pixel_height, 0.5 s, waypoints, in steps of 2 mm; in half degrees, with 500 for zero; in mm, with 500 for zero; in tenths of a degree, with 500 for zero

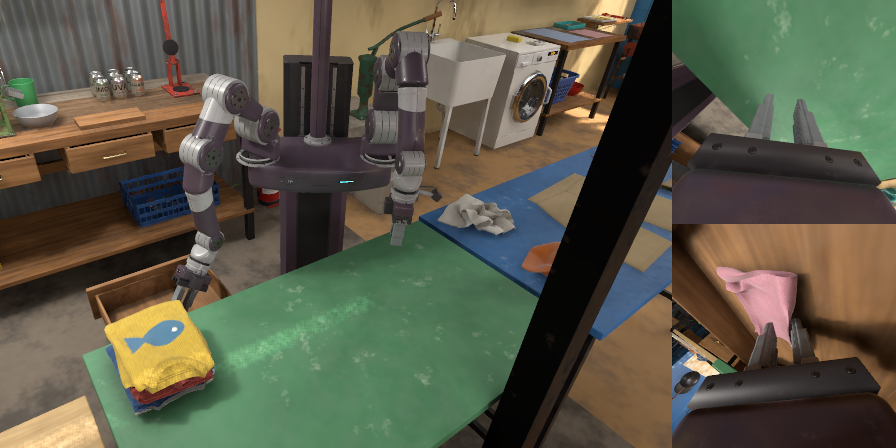R -399 997 1037, -36 79 -50, 74 57 36, 24. L 208 736 1080, -3 100 0, -4 0 -100, 30. Base. Camera 1709, 3 55 84, 100 -6 0

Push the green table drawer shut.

R184290380504499494500 L395236487 B500500500
